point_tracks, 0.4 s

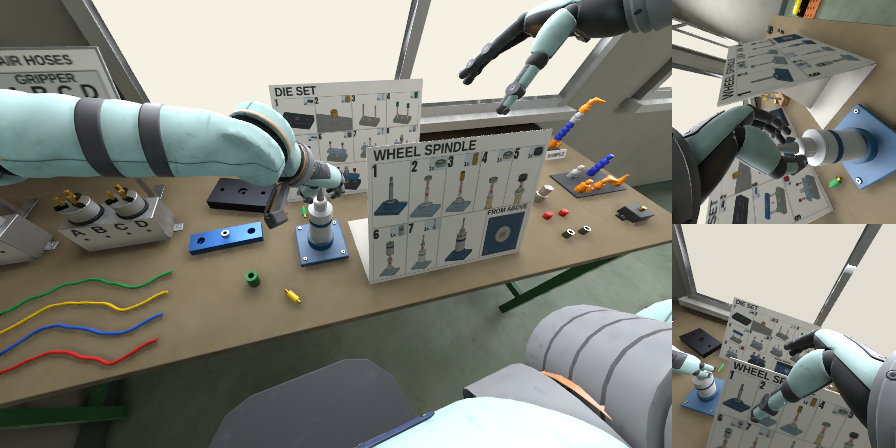R 189 -173 285, -51 56 65, -7 -78 62, 81, tips 13 -10 103, 18 89 104, 3 90 105. L -31 -58 447, -19 25 95, -93 25 -25, 34, tips 19 -17 103, 20 -66 105, 5 -61 105. Base. Head -19 44. Camera 493, 5 -62 -78
0: (607.5, -38.3, 0.206)
1: (505.3, 104.7, 0.254)
2: (467.0, 71.9, 0.316)
3: (0.013, -0.010, 0.103)
4: (0.018, 0.089, 0.104)
5: (0.003, 0.090, 0.105)
10: (329.3, 163.8, 0.333)
11: (306.4, 196.9, 0.441)
12: (332.0, 191.0, 0.454)
13: (0.019, -0.017, 0.103)
14: (0.020, -0.066, 0.105)
15: (0.005, -0.061, 0.105)
base: (0.000, 0.000, 0.000)
head: (-0.330, 0.764)

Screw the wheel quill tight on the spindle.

0: (607.6, -38.2, 0.206)
1: (505.4, 104.8, 0.254)
2: (467.1, 72.0, 0.316)
10: (329.2, 162.4, 0.332)
11: (303.0, 196.7, 0.438)
12: (335.0, 189.3, 0.455)
13: (0.013, -0.010, 0.104)
14: (0.020, -0.069, 0.106)
15: (0.005, -0.069, 0.105)
